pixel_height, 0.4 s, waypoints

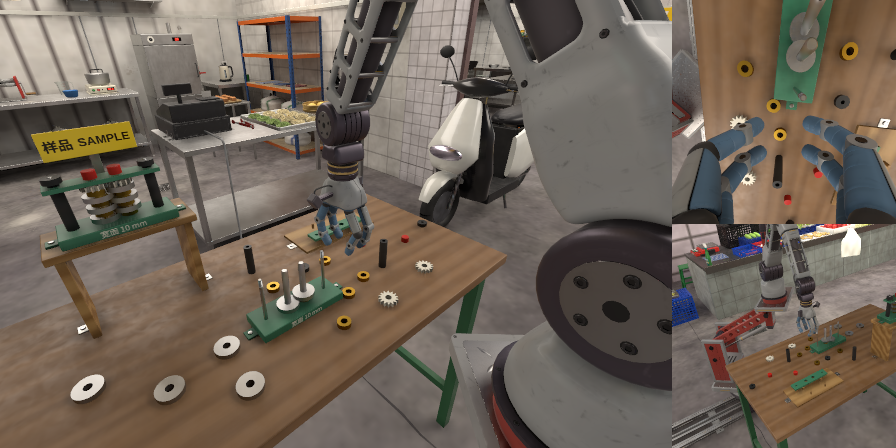R 10 381 608, 0 100 0, -74 0 67, 42, tips 18 -29 146, 18 29 147, -18 28 146, -18 -29 146. Base. Camera 516, -1 49 87, 100 2 0

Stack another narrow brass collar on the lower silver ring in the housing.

R358266048500487499499t500500500i500500500m500500500r500500500
